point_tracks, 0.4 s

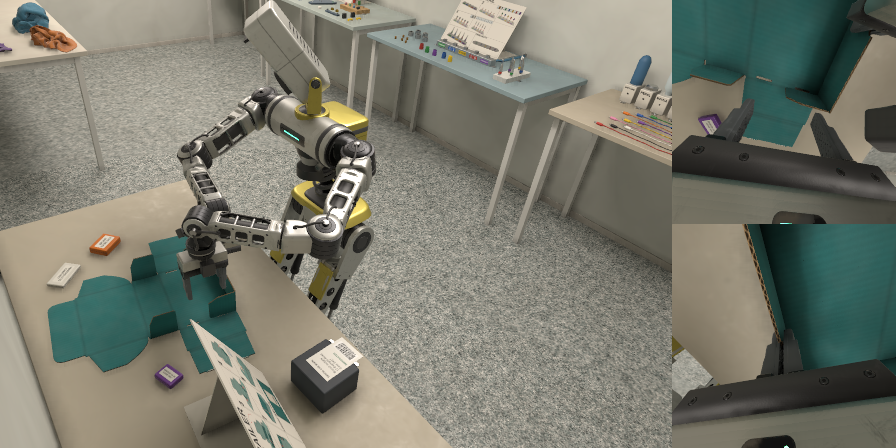R -329 134 1454, -8 81 58, -88 22 -43, 3. L -329 164 1293, -6 81 59, 85 -26 46, 77. Base. Camera 1030, 7 -81 -58
0: (217.3, 236.4, 1.384)
1: (223.5, 269.0, 1.458)
2: (215.8, 271.0, 1.449)
10: (200.9, 250.9, 1.223)
11: (223.3, 281.6, 1.315)
12: (186.4, 293.9, 1.271)
base: (0.000, 0.000, 0.000)

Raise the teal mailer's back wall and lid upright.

0: (223.1, 230.0, 1.409)
1: (228.9, 262.0, 1.484)
2: (222.5, 264.3, 1.474)
10: (189.6, 257.3, 1.224)
11: (215.6, 284.2, 1.327)
12: (172.3, 303.7, 1.261)
